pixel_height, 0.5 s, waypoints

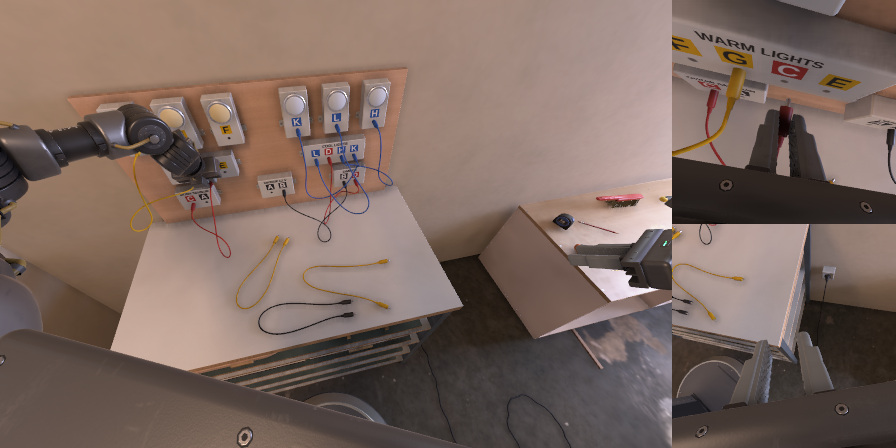R 473 413 266, -38 76 53, 81 0 58, 25. L -385 505 599, -12 82 56, 98 0 22, 11. Base. Head 12 50. Camera 745, 0 77 64, 100 0 0

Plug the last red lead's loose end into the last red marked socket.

R581255333500500500500 L209180235500501500489 B500500500
